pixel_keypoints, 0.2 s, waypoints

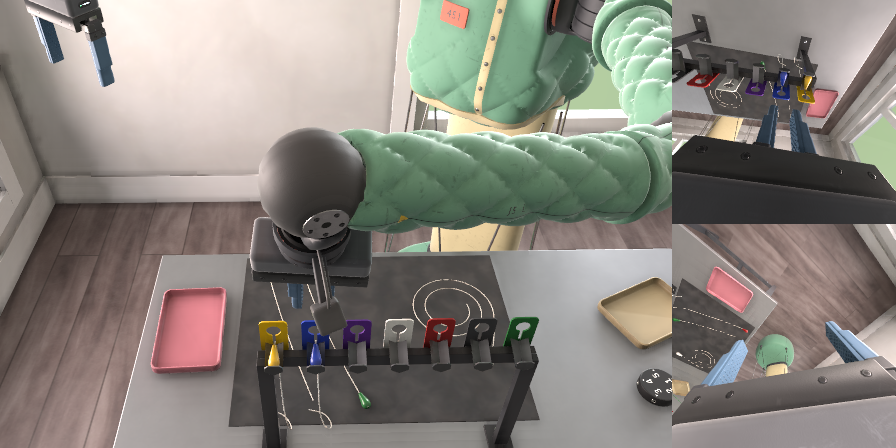R -383 -238 920, -1 75 67, -81 -40 43, 110. L -27 79 670, -4 54 84, -100 -6 -1, 19. Camera 840, 1 -75 -67

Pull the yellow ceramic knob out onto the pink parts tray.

R221144500273280500218243500 L438562491427634496462635497
